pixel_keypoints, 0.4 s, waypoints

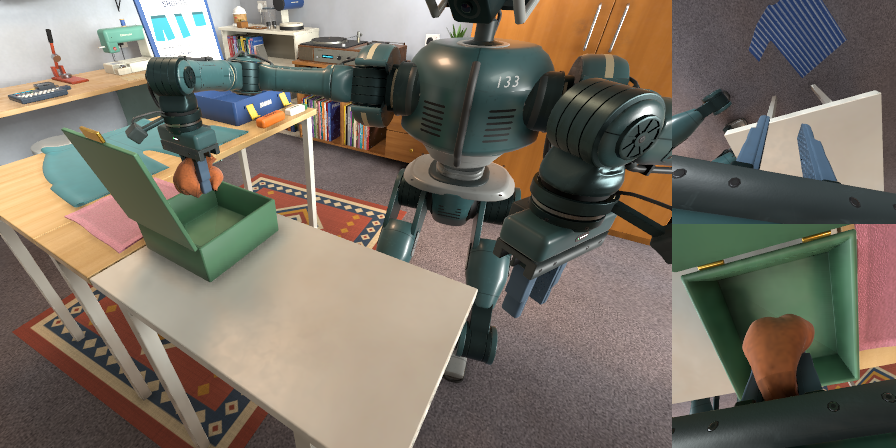R -278 -80 716, 1 82 58, -84 -30 45, 21. L 223 87 410, 2 82 58, -89 28 -37, 33. Base. Camera 482, -1 -82 -58

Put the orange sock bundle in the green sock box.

R358402555377483551367475547 L725481500 B500500500
